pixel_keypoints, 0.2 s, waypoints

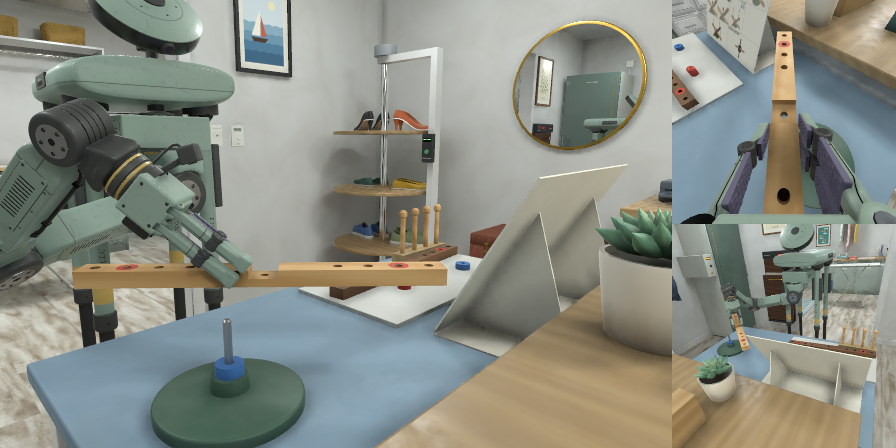R -132 48 583, 75 64 15, 4 19 -98, 35. Base. Camera 315, 0 -98 -19

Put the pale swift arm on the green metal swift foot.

R289465444369561392362568449
